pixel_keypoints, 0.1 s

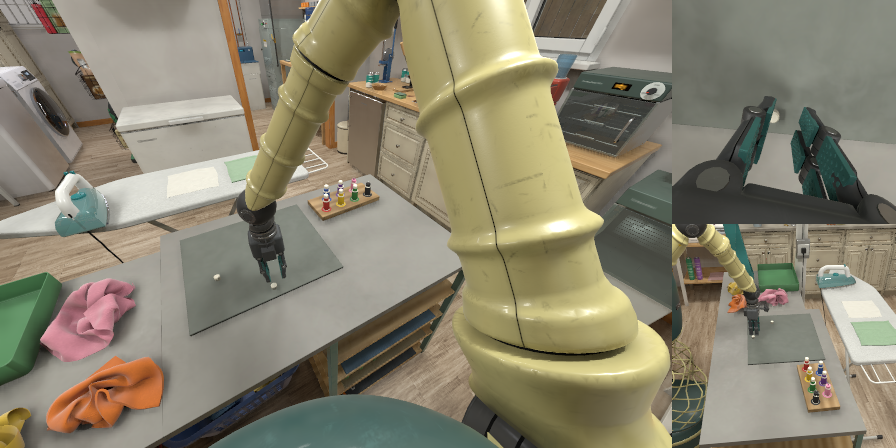R -178 133 698, 0 75 66, 95 -22 24, 31. Base. Camera 626, 0 -76 -65

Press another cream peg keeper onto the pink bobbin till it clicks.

R427529488426576489444569489 B500500500
